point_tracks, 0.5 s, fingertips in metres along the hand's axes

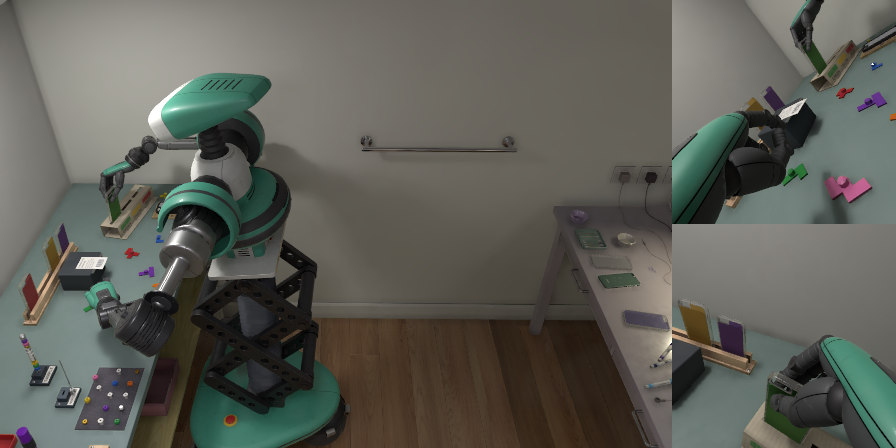R -754 -85 2029, -14 98 14, -99 -13 -9, 0, tips 16 42 124, 22 55 126, 4 52 125, -12 48 122, -27 51 109. L -651 225 1741, -26 43 87, 46 84 -27, 0, tips 33 -78 94, 29 -110 121, 5 -40 64, -10 -37 58, -22 -37 54. Base. Camera 1322, 0 -79 -61
0: (113.1, 162.0, 2.012)
1: (112.9, 198.0, 2.030)
2: (106.8, 197.2, 2.028)
3 thumb: (0.016, 0.042, 0.124)
4 index: (0.022, 0.055, 0.126)
5 middle: (0.004, 0.052, 0.125)
6 ring: (-0.012, 0.048, 0.122)
7 little: (-0.027, 0.051, 0.109)
10: (105.7, 287.4, 1.637)
11: (109.6, 304.4, 1.739)
12: (107.1, 298.3, 1.744)
13 thumb: (0.033, -0.078, 0.094)
14 index: (0.029, -0.110, 0.121)
15 middle: (0.005, -0.040, 0.064)
16 ring: (-0.010, -0.037, 0.058)
17 little: (-0.022, -0.037, 0.054)
base: (0.000, 0.000, 0.000)

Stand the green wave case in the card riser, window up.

0: (114.6, 169.1, 2.030)
1: (114.4, 204.7, 2.048)
2: (108.4, 203.9, 2.047)
3 thumb: (0.016, 0.058, 0.118)
4 index: (0.021, 0.045, 0.122)
5 middle: (0.004, 0.049, 0.123)
6 ring: (-0.012, 0.046, 0.121)
10: (105.7, 287.4, 1.637)
11: (109.6, 304.4, 1.738)
12: (107.1, 298.3, 1.744)
13 thumb: (0.033, -0.078, 0.095)
14 index: (0.029, -0.109, 0.122)
17 little: (-0.022, -0.037, 0.055)
